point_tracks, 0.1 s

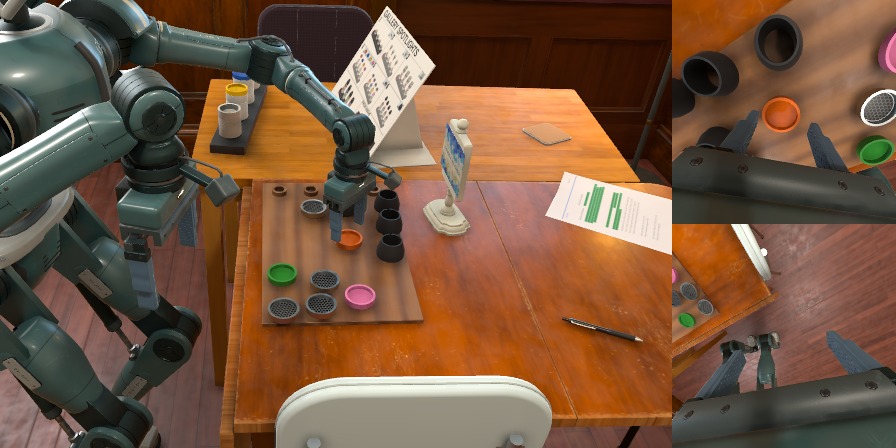R -198 50 807, -4 81 58, -20 56 -80, 110. L 23 5 1344, -4 81 58, -60 44 -67, 67. Base. Camera 838, 5 -81 -58
0: (157.1, 178.9, 0.737)
1: (188.6, 233.5, 0.859)
2: (145.1, 300.5, 0.754)
10: (350.0, 173.7, 1.274)
11: (333.5, 235.4, 1.315)
12: (359.3, 216.0, 1.373)
base: (0.000, 0.000, 0.000)

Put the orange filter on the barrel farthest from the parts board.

10: (350.9, 176.2, 1.279)
11: (334.4, 237.7, 1.319)
12: (360.1, 218.2, 1.377)
